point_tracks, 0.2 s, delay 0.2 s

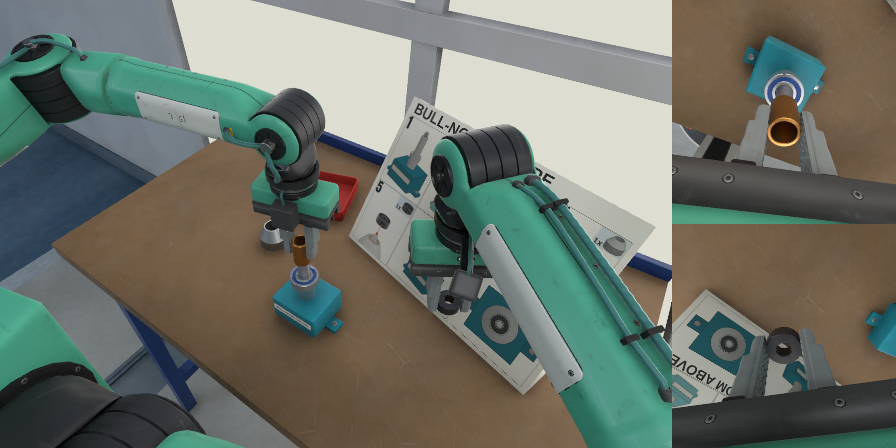R 142 96 563, 3 71 70, -100 -2 7, 29. L -53 34 672, 2 72 70, 93 24 -27, 26. Base. Camera 1480, -2 -71 -70
0: (463.8, 232.5, 0.479)
1: (467.3, 299.7, 0.561)
2: (428.1, 298.5, 0.564)
10: (293.1, 183.8, 0.588)
11: (313.7, 249.6, 0.665)
12: (286.2, 241.8, 0.678)
base: (0.000, 0.000, 0.000)

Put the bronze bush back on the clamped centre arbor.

0: (463.7, 232.4, 0.479)
1: (463.3, 299.5, 0.561)
2: (432.0, 298.5, 0.564)
10: (295.4, 203.4, 0.612)
11: (307.6, 262.4, 0.693)
12: (295.9, 258.9, 0.699)
